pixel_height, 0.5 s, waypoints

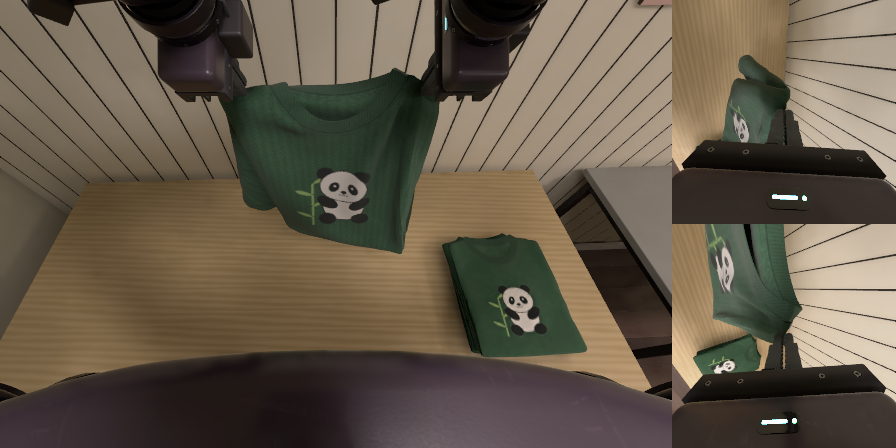R 119 205 335, 0 85 53, -1 -53 85, 3. L -124 206 334, 0 85 53, -1 -53 85, 2. Base. Head 0 58. Camera 841, 0 85 53, 100 0 0

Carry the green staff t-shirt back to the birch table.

R431081637500500500499 L234082636500500500499 B504621499 E499500
